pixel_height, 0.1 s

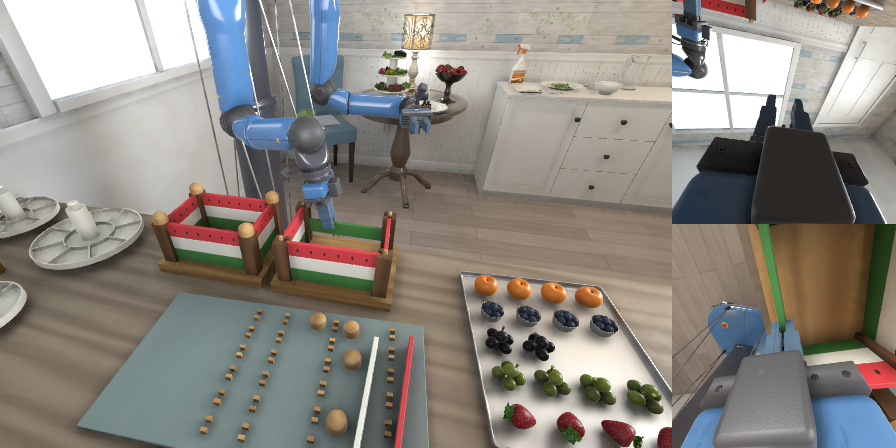R -21 449 653, 19 98 -4, -23 1 -97, 7. L 254 317 954, -2 0 -100, 100 0 -2, 24. Base. Camera 539, 0 57 82, 100 1 0

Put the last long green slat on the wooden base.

R328230065500500500493 L421127222 B500500500
